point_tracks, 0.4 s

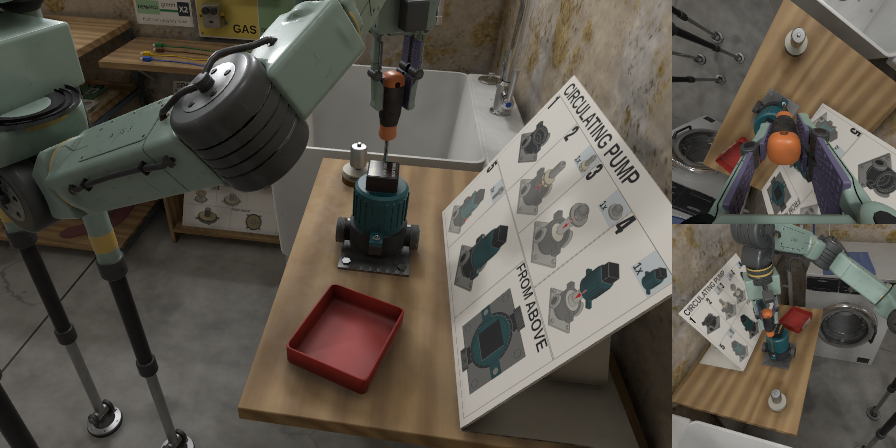R 79 -187 715, -3 80 59, 92 -22 33, 31. Base. Camera 511, 2 -80 -60
0: (398.6, 4.8, 0.643)
1: (374.3, 95.8, 0.706)
2: (405.6, 91.2, 0.723)
base: (0.000, 0.000, 0.000)

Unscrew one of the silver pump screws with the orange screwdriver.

0: (399.4, 6.4, 0.645)
1: (388.7, 100.3, 0.699)
2: (392.3, 89.6, 0.732)
